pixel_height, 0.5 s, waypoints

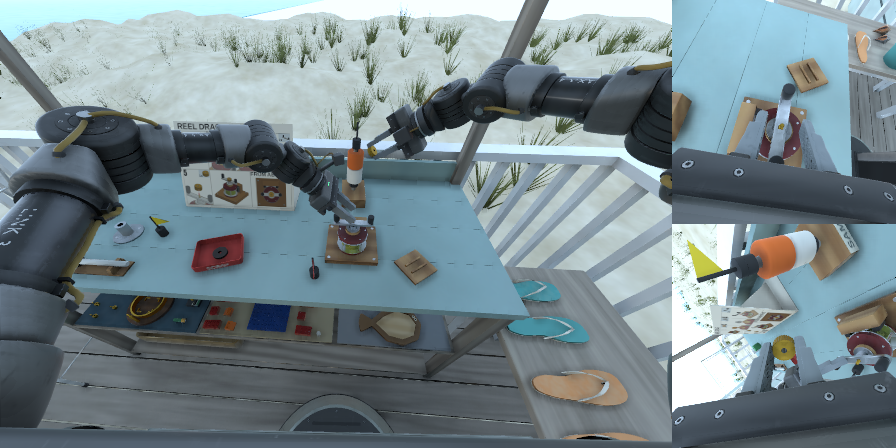R 107 300 575, -70 65 30, 53 75 -38, 26. L 40 420 451, 71 71 -5, -7 0 -100, 40. Base. Camera 574, 0 72 70, 100 0 0

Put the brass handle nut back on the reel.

R365172240482500459488 L307205173500500500518 B500500500
